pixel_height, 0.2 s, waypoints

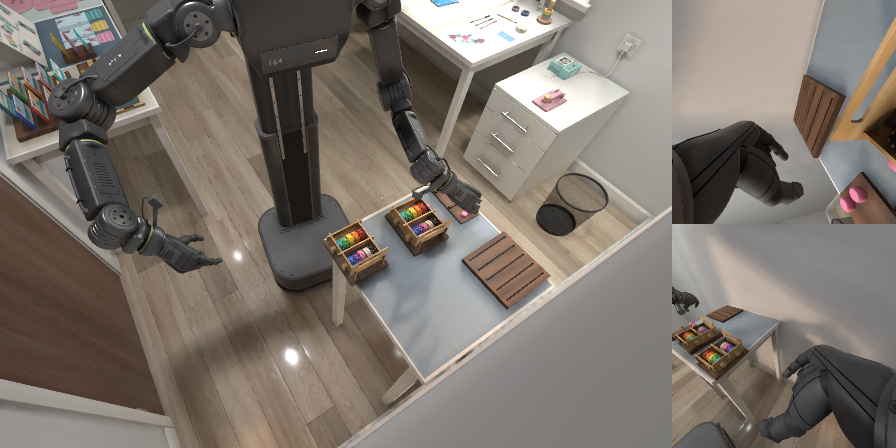R -286 734 397, 35 77 53, 68 18 -71, 39, tips 12 4 104, 12 74 105, 5 37 62, -8 34 56, -18 33 50. L 399 850 610, 58 75 33, -58 9 81, 19, tips 13 -17 105, 13 -62 106, 6 -36 62, -8 -34 55, -18 -33 50. Base. Camera 986, 1 84 54, 100 -1 0

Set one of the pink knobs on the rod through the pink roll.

R208248252500501499501t500500500i500500500m500500500r500500499l500500500 L468204119508529490501t500500500i500500500m500500499r500500499l500501500 B500500500
